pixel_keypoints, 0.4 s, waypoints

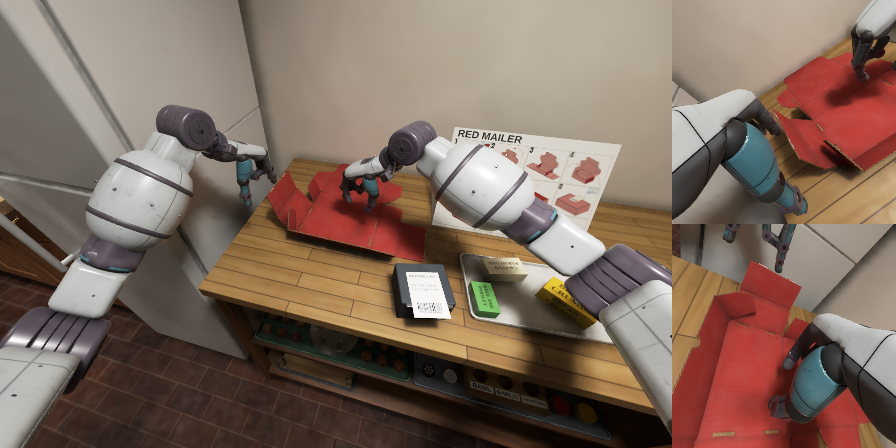R 66 -65 775, 0 71 71, -78 -45 44, 29, tips 22 24 153, 22 92 154, 9 54 89. L -214 -103 743, 10 74 67, -42 64 -64, 70, tips 21 5 153, 22 -116 156, 9 -54 93. Base. Head -2 44. Camera 594, 0 -71 -70

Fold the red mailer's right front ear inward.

R526417493531474491515463497t499493492i500505488m500500504 L413385499417455507435433494t500488501i500504501m500501495 B500500500
